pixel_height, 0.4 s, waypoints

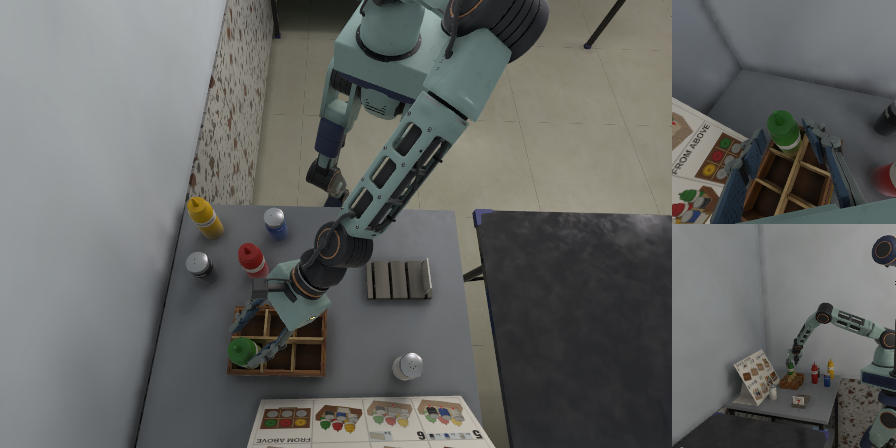R -138 718 94, -59 71 -39, -56 -1 83, 59. Base. Camera 872, 3 91 42, 100 -3 0

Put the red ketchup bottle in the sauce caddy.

R264295201502498497507 B500500500
